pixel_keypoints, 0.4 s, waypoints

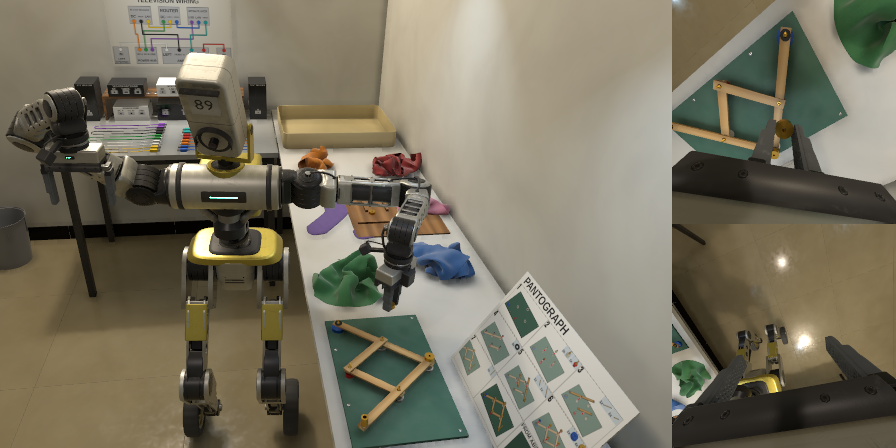R -547 -55 1181, -5 86 51, -100 -1 -7, 110. L 136 196 1351, -7 86 51, 61 -36 70, 23. Base. Camera 999, 5 -86 -51

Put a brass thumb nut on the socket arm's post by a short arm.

R238384500 L567578462558636457558644466
